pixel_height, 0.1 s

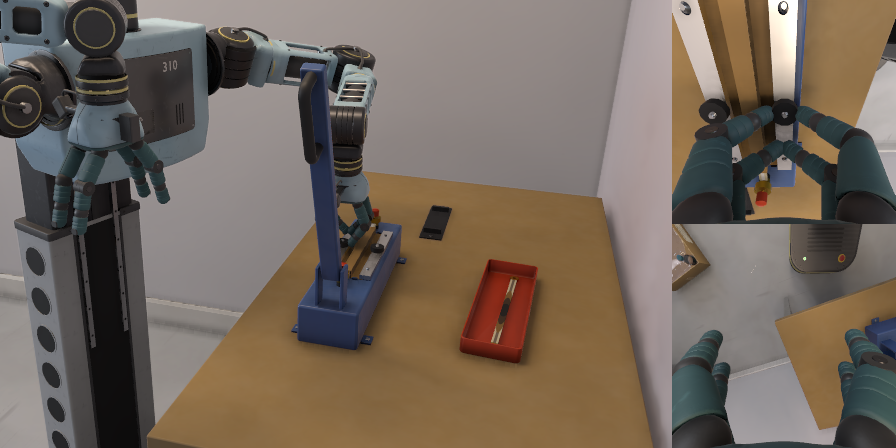R -269 336 854, 0 100 0, 57 0 82, 112, tips 19 -66 131, 19 66 131, -19 66 131, -19 -66 131. L 35 544 1264, 3 99 12, -96 0 28, 18, tips 19 17 130, 19 -16 130, -19 -6 127, -19 5 126. Base. Camera 640, 1 38 92, 100 -3 0

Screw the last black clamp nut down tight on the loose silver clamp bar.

R112204305 L349235097500570500485t500483493i500527486m500515492r500486492 B500500500
